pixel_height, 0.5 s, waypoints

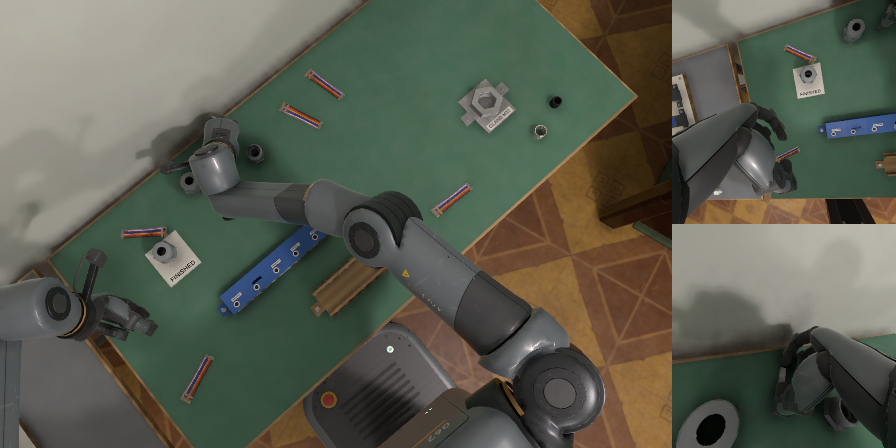R -263 1057 361, -15 99 -2, 5 3 100, 14, tips 17 25 108, 26 67 109, 6 44 75, -13 40 66. L -316 861 -12, 69 66 -30, 63 -75 -20, 16, tips 17 -24 107, 26 -68 109, 6 -44 75, -13 -41 66. Camera 1057, -1 98 18, 100 1 0

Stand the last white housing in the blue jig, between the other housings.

R218147000500500500491t500505500i499490500m500500500r500500500 L149323196500500500501t500500500i500500499m500500499r500500500
